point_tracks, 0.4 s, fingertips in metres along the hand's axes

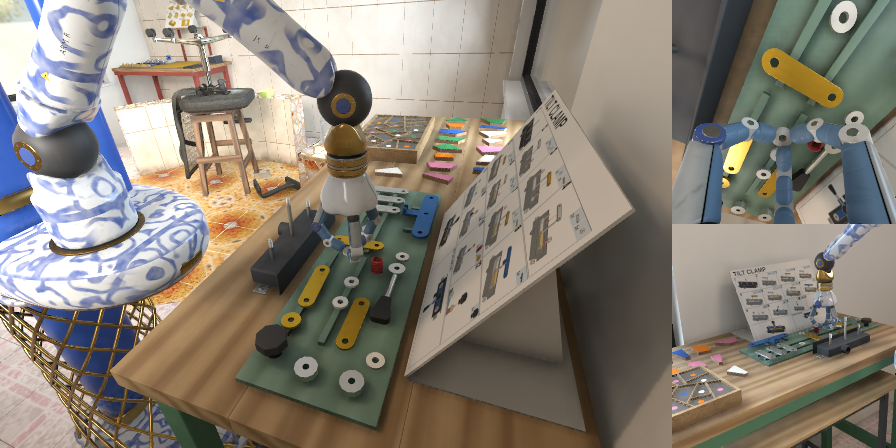R 25 47 601, 5 85 52, 93 15 -34, 17, tips 0 -18 132, 14 8 132, -14 8 132. Base. Camera 1246, -6 -85 -52
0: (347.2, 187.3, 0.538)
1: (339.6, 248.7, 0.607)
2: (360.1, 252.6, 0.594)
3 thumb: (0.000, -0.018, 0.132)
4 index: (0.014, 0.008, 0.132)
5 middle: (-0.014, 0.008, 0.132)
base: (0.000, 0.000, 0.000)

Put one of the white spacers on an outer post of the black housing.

0: (283.8, 166.4, 0.515)
1: (287.1, 233.5, 0.581)
2: (299.2, 235.7, 0.574)
3 thumb: (0.000, -0.014, 0.130)
4 index: (0.008, 0.005, 0.129)
5 middle: (-0.008, 0.004, 0.129)
